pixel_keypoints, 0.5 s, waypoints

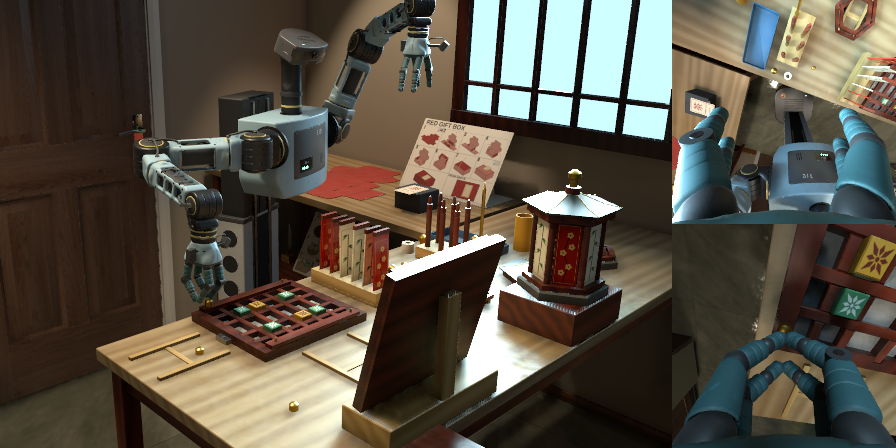R -315 167 1753, -5 97 25, 86 17 -48, 0, tips 19 -4 131, 19 8 131, -19 5 131, -19 -8 131. L 229 -400 2125, -2 95 31, -44 27 -86, 112, tips 19 66 131, 19 -66 131, -19 -66 131, -19 66 131. Base. Camera 765, 2 -95 -30

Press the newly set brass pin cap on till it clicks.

R368541504t500504498i500495498m500495498r500505498 L580228500570295500586288500 B500500500
